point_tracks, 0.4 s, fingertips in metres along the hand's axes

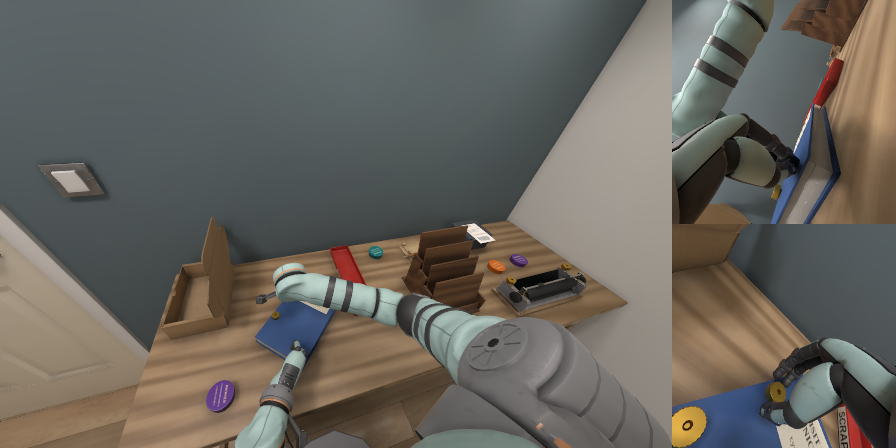R -137 214 694, -4 79 62, -16 -61 77, 28, tips 13 18 105, 20 59 105, 5 59 105. L -102 322 566, -17 14 97, -42 88 -21, 0, tips 11 -39 102, 18 -43 106, 3 -42 106. Base. Camera 645, 5 -79 -61
0: (287.4, 266.1, 0.620)
1: (290.8, 298.8, 0.675)
2: (290.7, 285.6, 0.713)
3 thumb: (0.013, 0.018, 0.105)
4 index: (0.020, 0.059, 0.105)
5 middle: (0.005, 0.059, 0.105)
10: (294.5, 375.1, 0.449)
11: (292.8, 354.5, 0.564)
12: (296.4, 346.6, 0.568)
13 thumb: (0.011, -0.039, 0.102)
14 index: (0.018, -0.043, 0.106)
15 middle: (0.003, -0.042, 0.106)
base: (0.000, 0.000, 0.000)

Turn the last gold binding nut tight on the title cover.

0: (287.9, 266.2, 0.622)
1: (296.8, 296.4, 0.684)
2: (285.7, 288.2, 0.706)
3 thumb: (0.013, 0.019, 0.105)
5 middle: (0.005, 0.060, 0.105)
10: (294.4, 375.6, 0.452)
11: (292.6, 355.4, 0.566)
12: (296.2, 347.5, 0.571)
13 thumb: (0.013, -0.041, 0.102)
14 index: (0.017, -0.035, 0.103)
15 middle: (0.004, -0.037, 0.104)
